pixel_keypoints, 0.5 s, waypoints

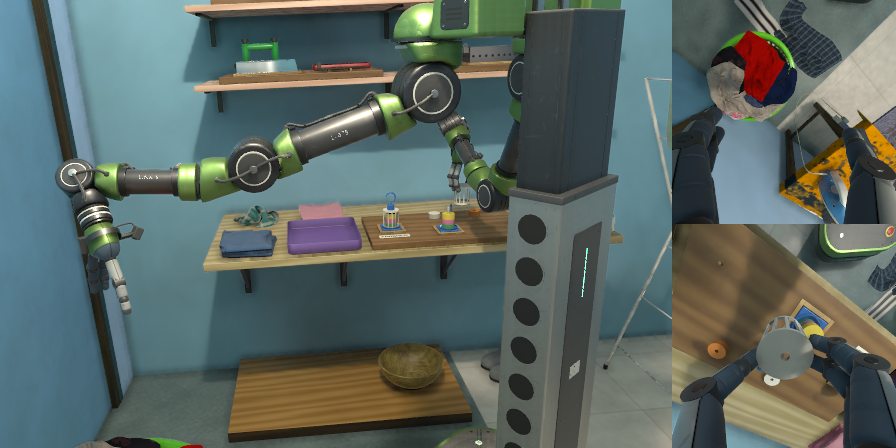R 451 -137 1973, 5 95 31, -73 24 -64, 47, tips 0 -32 145, 12 35 147, -12 31 146. L -451 144 1108, 4 95 30, 66 20 -73, 126, tips 0 75 145, 12 -74 147, -12 -74 147. Base. Camera 676, -4 -95 -30

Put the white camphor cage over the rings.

R612405495615452492607456497t500510498i500490498m500493499 L267521500290622500264590500 B500500500
